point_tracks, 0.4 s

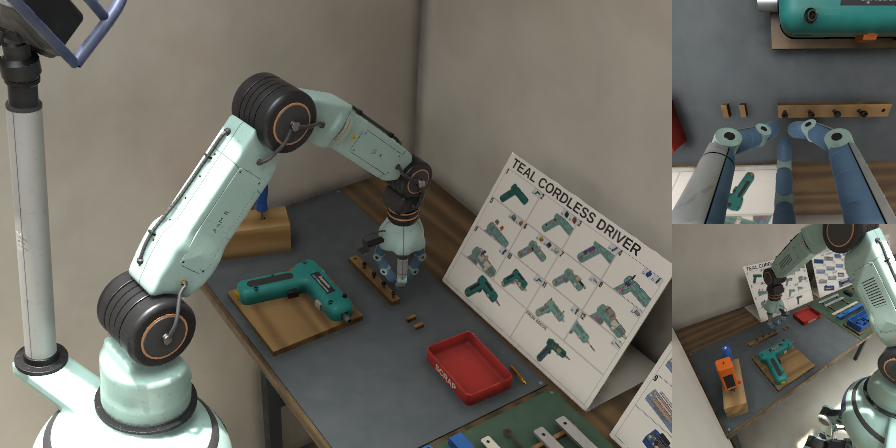R 125 107 1881, 0 80 60, -1 -60 80, 12, tips 0 -15 146, 12 7 145, -12 7 145. Base. Camera 1263, 0 -80 -59
0: (401.2, 228.8, 1.808)
1: (399.0, 282.8, 1.868)
2: (398.0, 272.2, 1.894)
3: (0.000, -0.015, 0.146)
4: (0.012, 0.007, 0.145)
5: (-0.012, 0.007, 0.145)
base: (0.000, 0.000, 0.000)

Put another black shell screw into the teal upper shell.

0: (399.8, 230.9, 1.810)
1: (397.7, 285.2, 1.868)
2: (396.6, 273.7, 1.896)
4: (0.013, 0.007, 0.146)
5: (-0.013, 0.007, 0.146)
base: (0.000, 0.000, 0.001)
